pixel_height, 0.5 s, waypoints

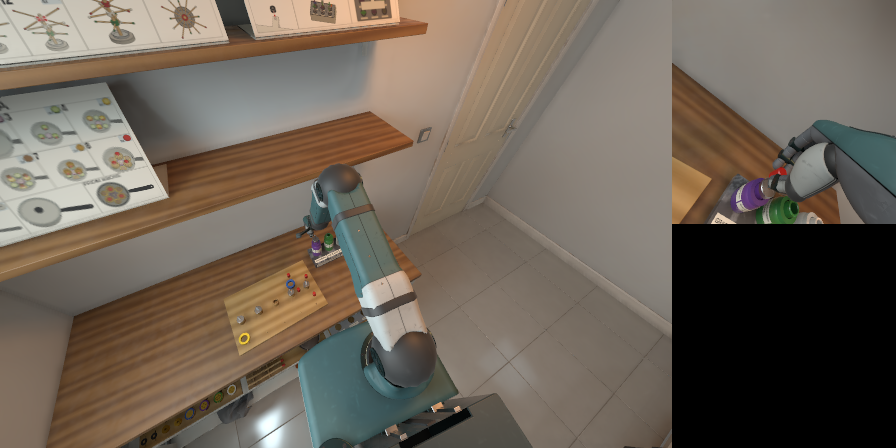R -120 830 649, 0 100 0, -38 0 93, 8, tips 16 35 124, 21 57 125, 4 58 125. Base. Camera 1059, 0 76 65, 100 0 0

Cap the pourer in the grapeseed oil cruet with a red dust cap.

R313230223500504500492t501508497i499495498m500497499 B500500500
